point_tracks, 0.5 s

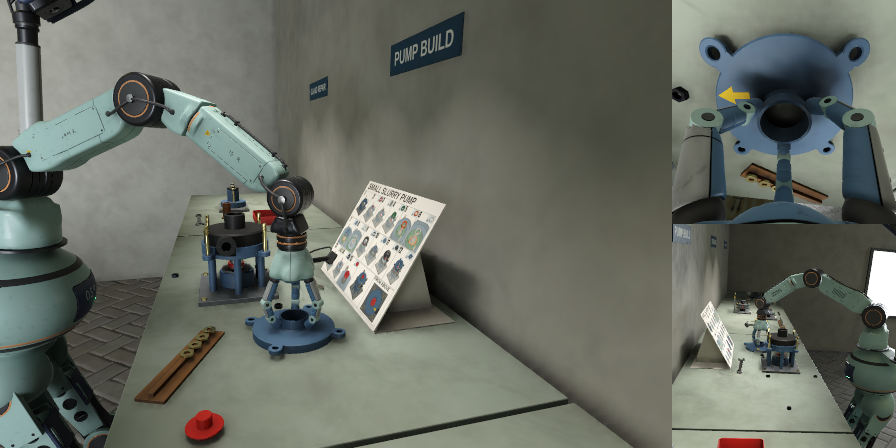R -87 192 859, 0 98 22, 0 22 -98, 53, tips 0 -34 146, 31 18 146, -30 17 146. Base. Camera 1258, 1 -98 -22
0: (291.4, 260.6, 0.833)
1: (294.2, 309.1, 0.895)
2: (290.7, 324.7, 0.823)
3: (0.000, -0.034, 0.146)
4: (0.031, 0.018, 0.146)
5: (-0.030, 0.017, 0.146)
base: (0.000, 0.000, 0.000)

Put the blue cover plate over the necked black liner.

0: (290.9, 241.0, 0.824)
1: (291.6, 292.7, 0.879)
2: (292.3, 304.0, 0.823)
3: (0.000, -0.007, 0.136)
4: (-0.002, -0.002, 0.130)
5: (0.002, -0.001, 0.130)
